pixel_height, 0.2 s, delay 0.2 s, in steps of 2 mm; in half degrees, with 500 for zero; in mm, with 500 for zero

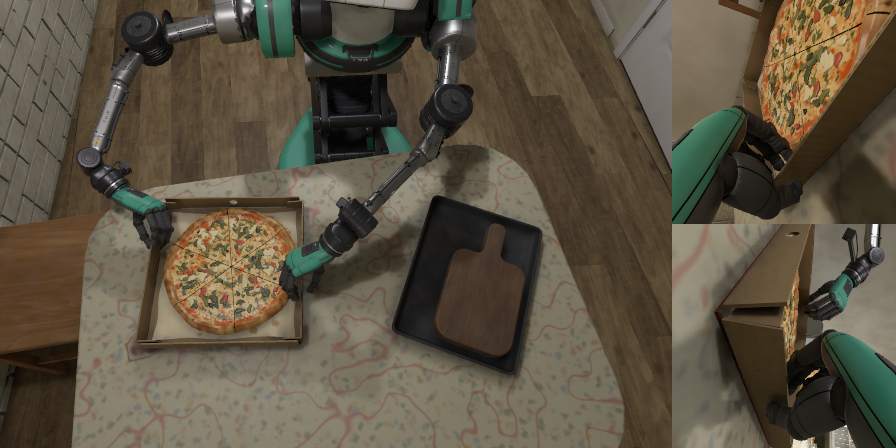R -401 953 399, 10 62 -78, 99 -12 4, 13, tips 15 31 124, 21 58 126, 4 60 126, -13 59 122, -28 63 109. L -62 949 289, -6 85 -52, 100 9 3, 18, tips 15 -29 124, 21 -63 125, 4 -61 125, -13 -59 122, -28 -63 109. Camera 1725, 1 90 43, 100 -1 0

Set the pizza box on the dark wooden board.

R157243381500500500487t500507500i500492500m500491500r500493500l500490500 L301288382500500500487t500495500i500508500m500508500r500507500l501509500
